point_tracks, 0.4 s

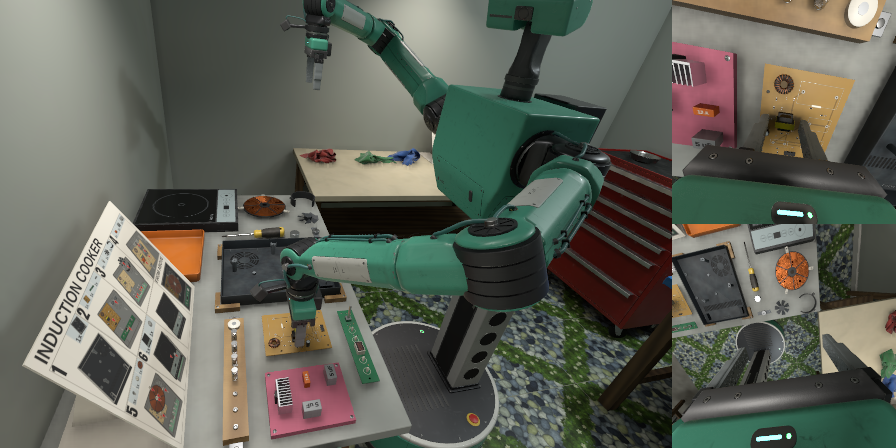R -71 -439 1083, -12 86 50, -24 -52 82, 110. L -88 247 802, -11 86 50, -24 -51 82, 44. Base. Camera 661, 12 -86 -50
0: (315.5, 37.3, 1.022)
1: (316.1, 84.9, 1.029)
2: (308.1, 77.2, 1.136)
10: (300.0, 291.0, 0.742)
11: (294.6, 320.5, 0.829)
12: (298.9, 342.1, 0.776)
base: (0.000, 0.000, 0.000)

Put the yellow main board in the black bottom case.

0: (315.5, 37.1, 1.022)
1: (316.1, 84.8, 1.029)
2: (308.1, 77.1, 1.136)
10: (299.5, 291.8, 0.743)
11: (295.8, 327.4, 0.814)
12: (297.4, 335.6, 0.794)
